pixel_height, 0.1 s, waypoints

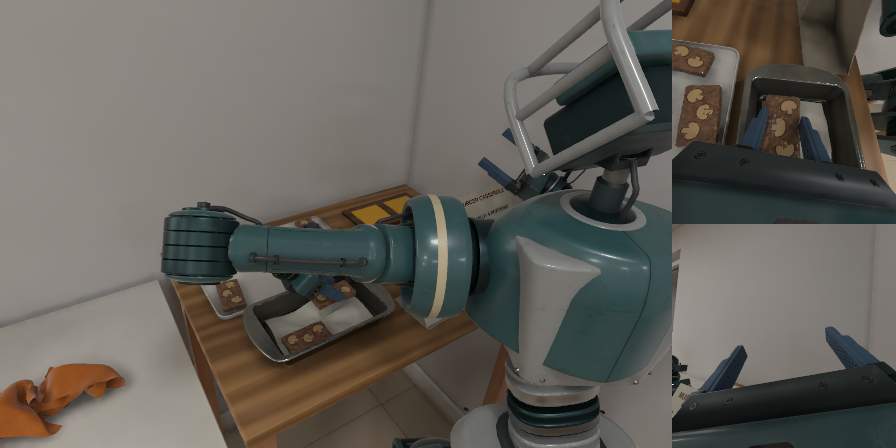R 358 357 889, -77 -45 45, 61 -28 75, 110. L 7 623 731, 66 69 29, 40 0 -92, 43. Base. Camera 678, 1 53 85, 100 -2 0

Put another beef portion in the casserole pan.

R496148321 L332295034501499501496 B499500500
